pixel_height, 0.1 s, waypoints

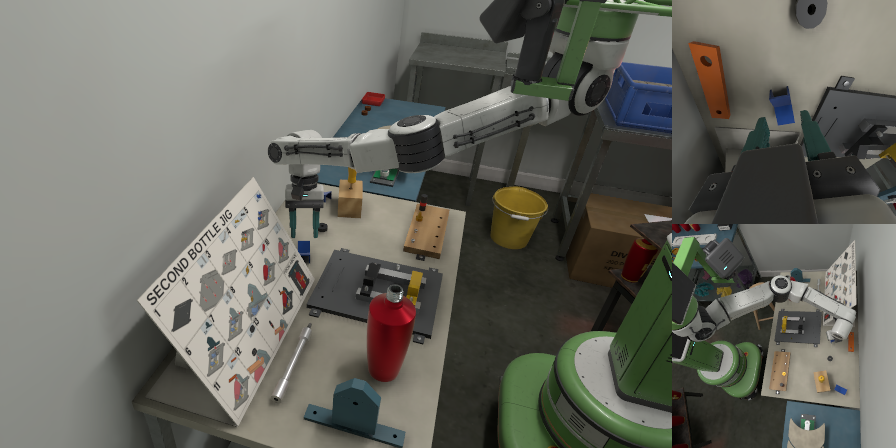R -50 726 1009, 2 97 -24, 100 -1 5, 46. Base. Camera 797, 2 57 82, 100 -4 0

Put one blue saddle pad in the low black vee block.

R303234060500500501500 B500499500
